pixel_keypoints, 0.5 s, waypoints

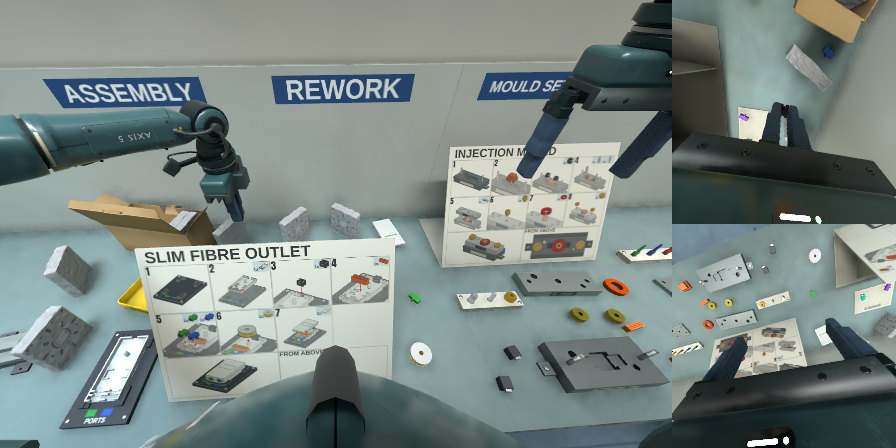R 299 -72 306, 0 73 68, -100 0 0, 110. L -227 -24 569, 0 73 68, -1 -68 73, 10. Base. Head 0 43. Camera 524, 0 -73 -68

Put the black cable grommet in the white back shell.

R827238498791413499687413499 L385415499403478495401488504 B505502535
